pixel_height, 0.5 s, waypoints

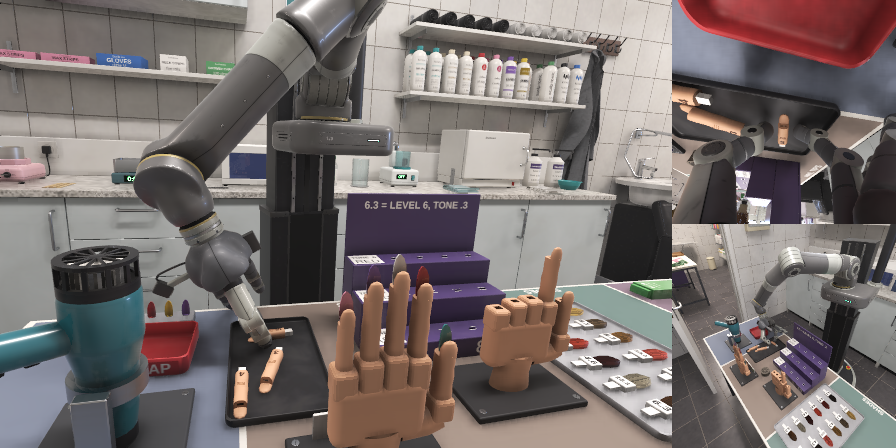R -114 314 571, 43 90 11, -35 5 93, 26, tips 0 -26 176, 30 125 157, 0 22 177, -30 125 157. Camera 342, 1 22 97, 100 -5 0

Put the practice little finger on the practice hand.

R258328026499500500492t500505500i500500500m500497501r500500500
